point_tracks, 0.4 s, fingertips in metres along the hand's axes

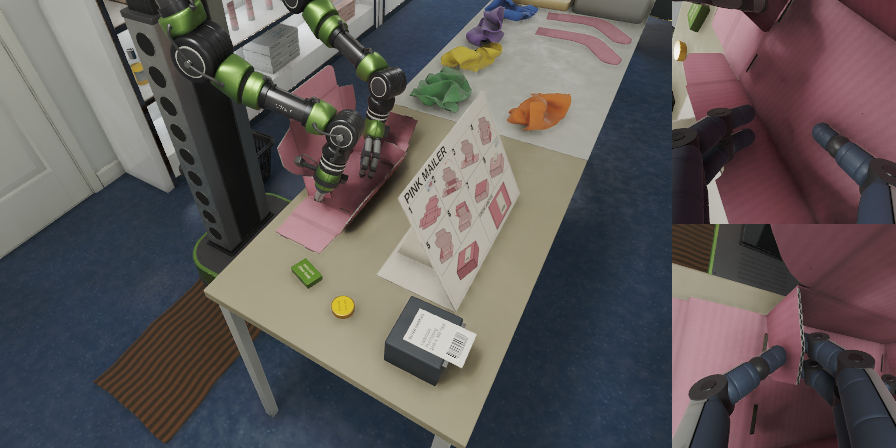R -39 -97 1171, -18 18 97, 28 -93 22, 0, tips 0 -6 143, 12 10 148, -12 5 145. L 78 -142 1220, -19 98 8, -11 -11 99, 49, tips 0 34 145, 12 -33 147, -12 -33 147. Base. Camera 1597, -5 -68 -73
0: (327.5, 172.6, 1.054)
1: (319.0, 189.2, 1.168)
2: (321.2, 182.1, 1.173)
3 thumb: (0.000, -0.006, 0.143)
4 index: (0.012, 0.010, 0.148)
5 middle: (-0.012, 0.005, 0.145)
10: (372.8, 126.7, 1.210)
11: (361.7, 170.8, 1.254)
12: (366.1, 170.6, 1.186)
13 thumb: (0.000, 0.034, 0.145)
14 index: (0.012, -0.033, 0.147)
15 middle: (-0.012, -0.033, 0.147)
base: (0.000, 0.000, 0.000)

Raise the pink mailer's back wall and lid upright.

0: (325.9, 178.8, 1.063)
1: (318.5, 193.6, 1.178)
2: (321.2, 186.7, 1.182)
3 thumb: (0.000, 0.008, 0.137)
4 index: (0.012, -0.015, 0.136)
5 middle: (-0.012, -0.008, 0.139)
10: (372.3, 128.8, 1.217)
11: (360.8, 172.7, 1.273)
12: (366.5, 172.4, 1.181)
13 thumb: (0.000, 0.056, 0.146)
